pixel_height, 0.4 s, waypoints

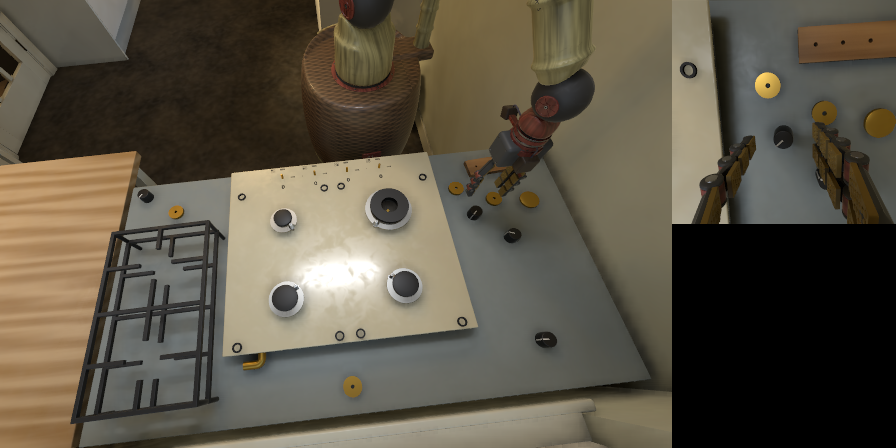R 347 643 394, -1 100 0, 99 1 15, 67. Base. Camera 747, -3 91 42, 100 4 0

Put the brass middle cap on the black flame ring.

R540188063500500498500 B500500500
